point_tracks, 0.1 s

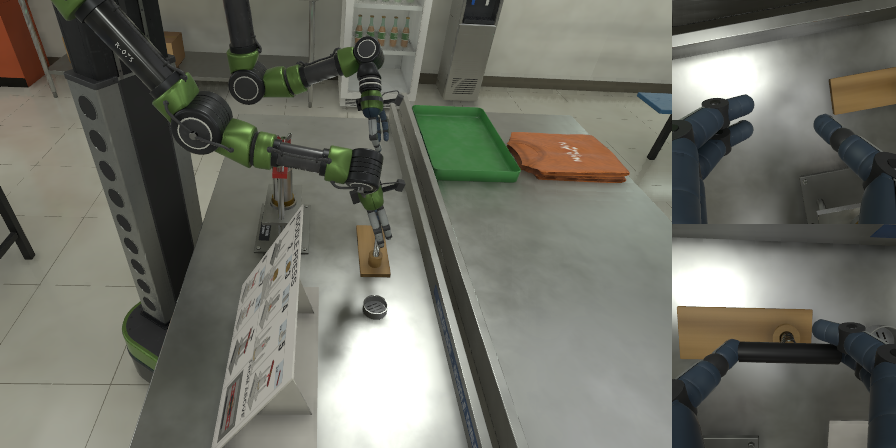R 113 12 1137, 28 75 60, 13 59 -80, 64, tips 0 -42 145, 12 30 145, -12 49 146. L 125 -234 1277, 24 80 56, -24 60 -76, 48, tips 0 33 145, 12 -32 147, -12 -32 147. Base. Camera 853, 5 -77 -63
0: (368.4, 190.0, 1.065)
1: (376.3, 218.0, 1.170)
2: (383.4, 237.9, 1.103)
3: (0.000, -0.042, 0.145)
4: (0.012, 0.030, 0.145)
5: (-0.012, 0.049, 0.146)
10: (370.9, 100.7, 1.210)
11: (376.8, 146.5, 1.252)
12: (380.9, 135.3, 1.303)
13: (0.000, 0.033, 0.145)
14: (0.012, -0.032, 0.147)
15: (-0.012, -0.032, 0.147)
base: (0.000, 0.000, 0.000)

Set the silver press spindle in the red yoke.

0: (367.3, 179.0, 1.047)
1: (376.0, 209.7, 1.147)
2: (381.8, 226.0, 1.092)
3: (0.000, -0.026, 0.143)
4: (0.012, 0.029, 0.145)
5: (-0.012, 0.027, 0.145)
10: (370.8, 100.7, 1.210)
11: (376.8, 146.4, 1.252)
12: (380.9, 135.2, 1.303)
13: (0.000, 0.032, 0.146)
